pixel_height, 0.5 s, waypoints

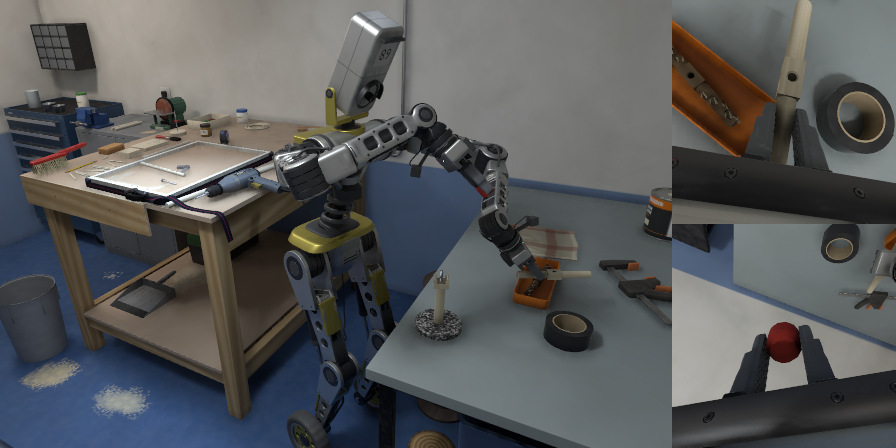R 319 396 1030, 67 68 -30, 1 39 92, 31. L 545 719 1195, 68 74 -2, -3 0 -100, 18. Base. Camera 845, -1 42 91, 100 3 0

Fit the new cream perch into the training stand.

R483187448500500500469 L514274140509563518482 B500500500
